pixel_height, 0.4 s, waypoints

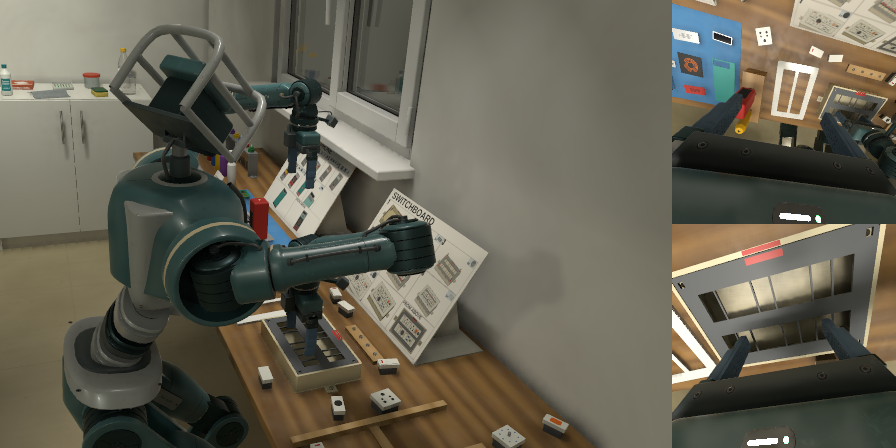R -14 755 1161, 0 100 2, 41 2 -91, 100. L -46 493 1479, 1 100 0, 41 0 -91, 110. Base. Camera 814, 3 38 92, 100 -9 0

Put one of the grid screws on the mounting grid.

R327327079498445499470 L300175321499500500500 B500500500
